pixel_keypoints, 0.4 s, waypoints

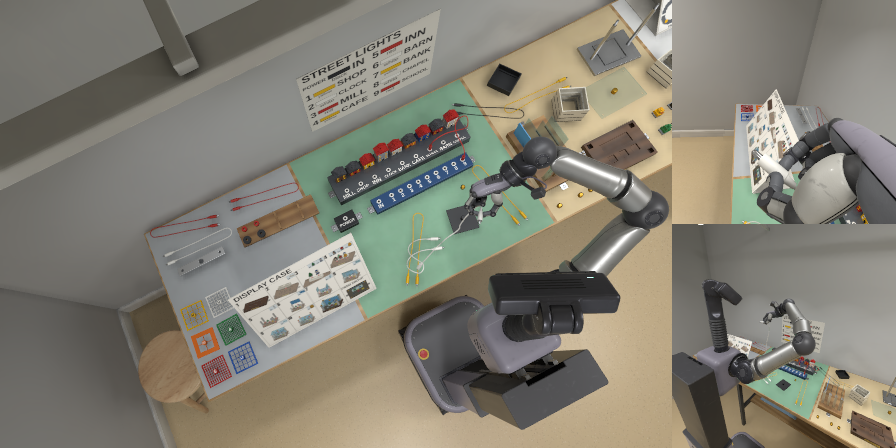R 346 -19 1172, -2 80 60, -99 -11 12, 0, tips 18 30 89, 16 47 91, 6 38 52, -9 36 47. Base. Camera 1687, -9 -27 -96

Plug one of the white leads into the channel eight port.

R714352475695421478687417479t501519487i504483487m500500500r500499501 B500500500
